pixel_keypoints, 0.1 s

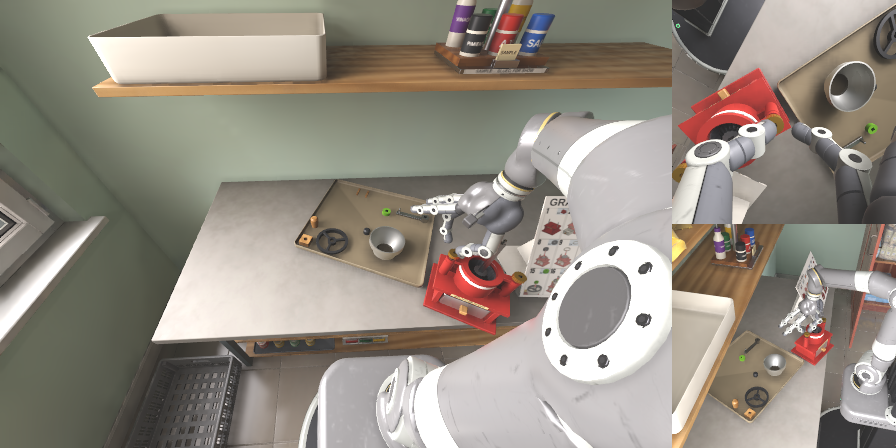R 294 45 589, -16 62 77, -54 -71 46, 17, tips 0 -21 176, 30 124 157, 0 19 178, -30 124 157. Base. Camera 1504, 0 -68 -73

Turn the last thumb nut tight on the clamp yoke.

R648477505624534505611519501t500500500i500500500m500501501r500500500 B500500500
